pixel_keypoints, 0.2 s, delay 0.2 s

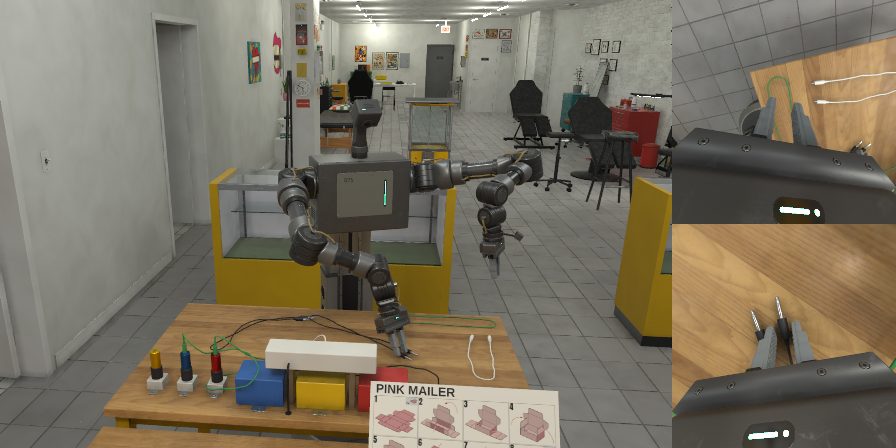R 208 408 1800, 27 96 -3, -77 19 -61, 23. L 556 173 1945, 12 97 22, -52 25 -82, 23. Base. Camera 943, 0 -96 -30

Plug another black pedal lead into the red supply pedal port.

R553635501567685501558692501 L655523500
